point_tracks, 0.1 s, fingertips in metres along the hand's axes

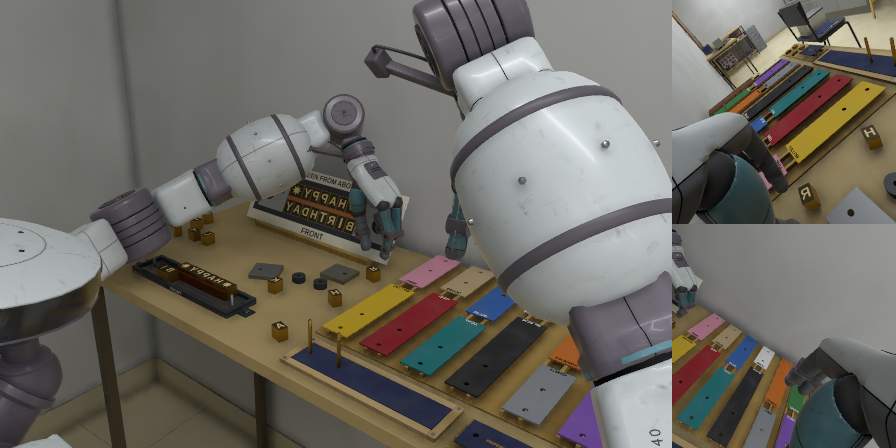R 173 1 725, -1 92 38, 64 -29 71, 119, tips 21 -14 152, 30 130 154, 6 130 155. L 76 41 1222, 2 93 35, -63 -26 73, 17, tips 21 -32 153, 23 -85 155, 8 -54 93. Base. Camera 562, 1 -92 -38
0: (498.7, 119.0, 0.679)
1: (456.4, 242.4, 0.675)
2: (514.8, 207.0, 0.774)
3 thumb: (0.021, -0.014, 0.152)
4 index: (0.030, 0.130, 0.154)
5 middle: (0.006, 0.130, 0.155)
10: (374.9, 184.6, 1.179)
11: (368.2, 241.9, 1.235)
12: (381.5, 247.6, 1.208)
13 thumb: (0.021, -0.032, 0.153)
14 index: (0.023, -0.085, 0.155)
15 middle: (0.008, -0.054, 0.093)
base: (0.000, 0.000, 0.000)

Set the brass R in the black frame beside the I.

0: (499.2, 119.3, 0.679)
1: (456.8, 242.7, 0.675)
2: (515.2, 207.3, 0.774)
10: (374.6, 187.7, 1.169)
11: (367.7, 245.3, 1.225)
12: (381.3, 251.1, 1.198)
13 thumb: (0.022, -0.032, 0.153)
14 index: (0.023, -0.084, 0.155)
